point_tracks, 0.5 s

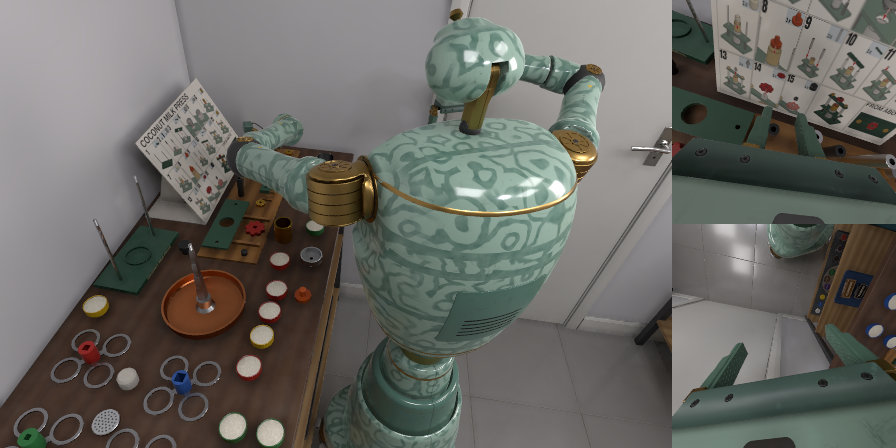R 320 -257 1217, -4 74 67, -96 16 -23, 110. L -304 -181 1340, -79 44 42, 2 -67 74, 33. Base. Camera 892, 4 -74 -67
0: (459.0, 90.6, 1.137)
1: (469.7, 128.7, 1.232)
2: (428.0, 133.7, 1.202)
10: (264.4, 144.2, 1.289)
11: (237.9, 159.6, 1.359)
12: (234.7, 169.4, 1.320)
base: (0.000, 0.000, 0.000)

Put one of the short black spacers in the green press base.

10: (266.9, 154.0, 1.298)
11: (240.8, 168.7, 1.369)
12: (237.6, 178.8, 1.330)
